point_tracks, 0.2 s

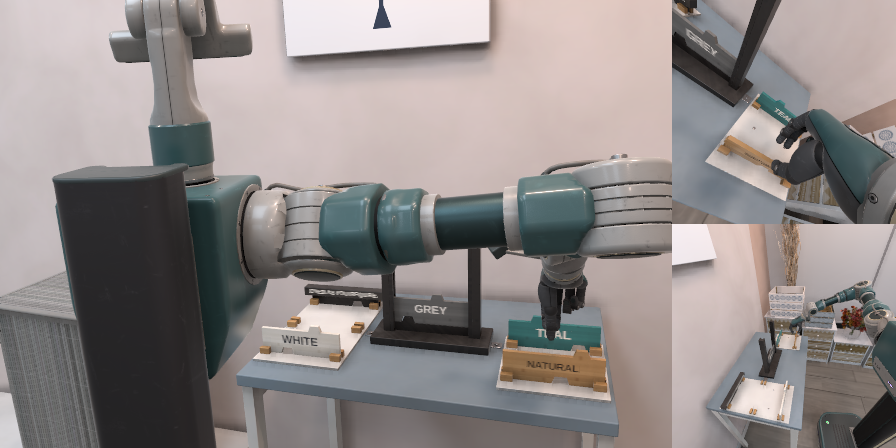R 382 183 1065, 6 97 25, 34 -26 90, 25, tips 15 26 125, 23 67 126, 6 67 125, -10 40 66, -21 39 59. Base. Camera 1371, -6 -97 -24
0: (552.2, 261.9, 1.035)
1: (549.7, 331.4, 1.044)
2: (550.1, 320.9, 1.085)
3: (0.015, 0.026, 0.125)
4: (0.023, 0.067, 0.126)
5: (0.006, 0.067, 0.125)
6: (-0.010, 0.040, 0.066)
7: (-0.021, 0.039, 0.059)
base: (0.000, 0.000, 0.000)

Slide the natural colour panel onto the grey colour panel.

0: (553.5, 266.1, 1.036)
1: (551.1, 335.5, 1.046)
2: (551.5, 324.8, 1.087)
3: (0.015, 0.027, 0.125)
